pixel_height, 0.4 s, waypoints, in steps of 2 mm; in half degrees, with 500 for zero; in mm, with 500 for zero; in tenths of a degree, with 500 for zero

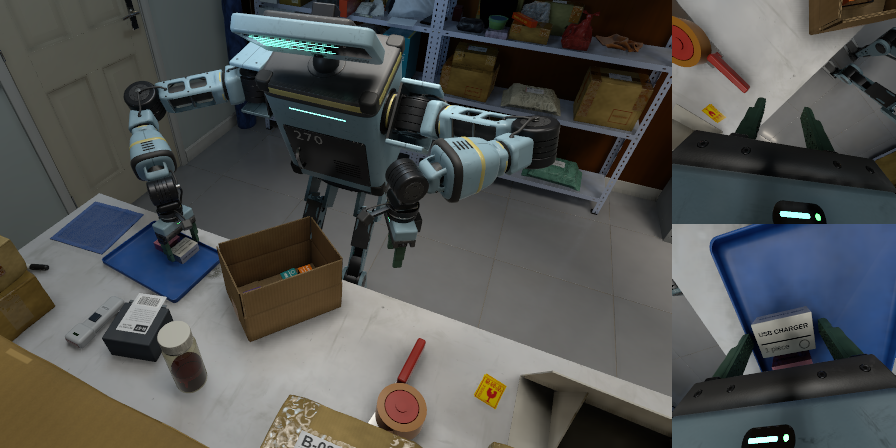R -441 936 922, 7 100 -4, -50 -1 -87, 91. L 153 717 699, 0 100 0, -10 0 99, 50. Base. Camera 1729, 2 67 74, 100 -2 0

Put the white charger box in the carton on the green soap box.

R182246396500499499494 L394252506 B500500500
